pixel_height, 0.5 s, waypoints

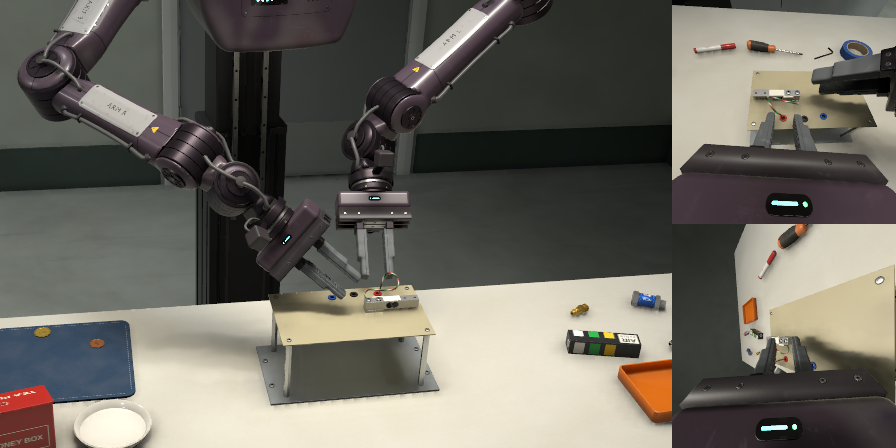R 65 858 1357, 80 57 -20, -60 78 -16, 22. L 114 876 1426, 9 62 -78, -99 0 -11, 26. Camera 1006, 3 49 87, 100 -6 0

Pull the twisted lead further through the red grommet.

R344281148 L376268131500500500500
